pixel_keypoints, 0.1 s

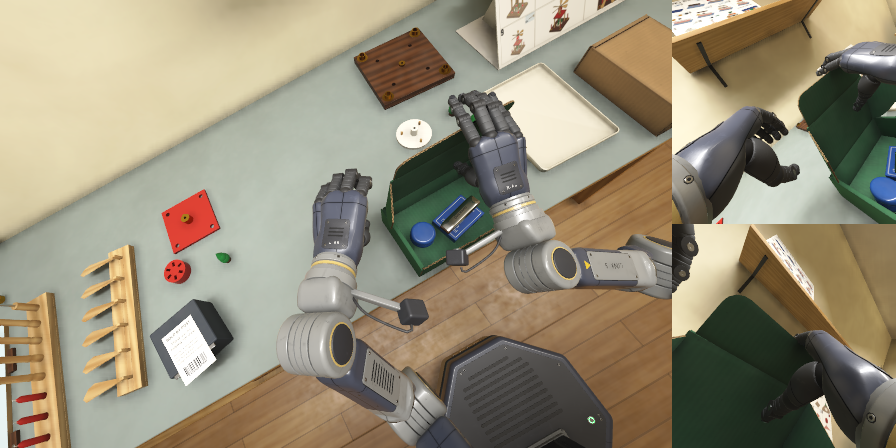R 204 -145 503, -17 -63 76, -28 -71 -65, 96, tips 15 -12 123, 21 110 122, 4 107 126, -13 107 122, -28 106 101. L 46 -30 491, 28 -25 92, 5 97 25, 50, tips 15 -15 124, 21 -79 125, 4 -79 125, -13 -80 122, -27 -81 109. Base. Camera 1484, -18 -35 -92

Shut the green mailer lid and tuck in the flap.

R662447546623429534623343535t500500501i499494502m500500500r500500500l499499501 L508498502528504503526436501t500500500i500500500m500499500r500499500 B500500500
